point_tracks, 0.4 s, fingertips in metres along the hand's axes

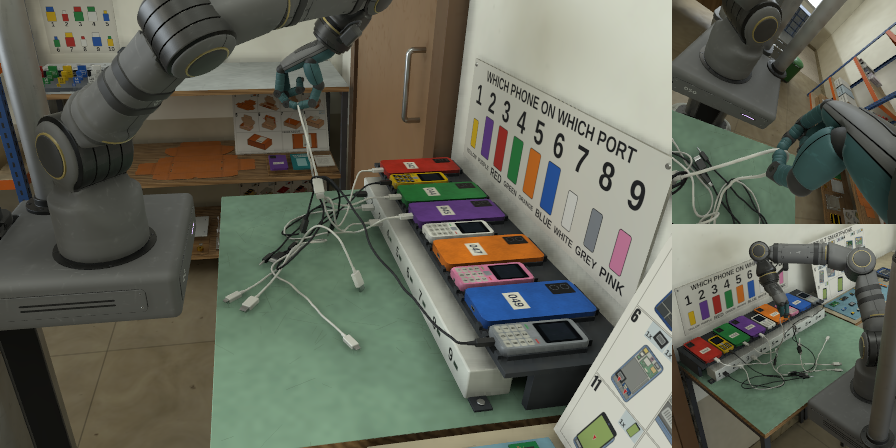R -63 -183 885, -3 92 39, -98 -11 19, 0, tips 15 32 90, 16 42 91, 6 38 53. Base. Camera 502, 1 -89 -46
0: (296.5, 31.3, 0.839)
1: (302.1, 110.1, 0.883)
2: (290.2, 109.2, 0.887)
3 thumb: (0.015, 0.032, 0.090)
4 index: (0.016, 0.042, 0.091)
5 middle: (0.006, 0.038, 0.053)
base: (0.000, 0.000, 0.000)

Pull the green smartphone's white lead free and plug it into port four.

0: (295.7, 24.0, 0.829)
1: (302.8, 104.4, 0.870)
2: (290.9, 103.7, 0.875)
3 thumb: (0.016, 0.040, 0.086)
4 index: (0.019, 0.033, 0.086)
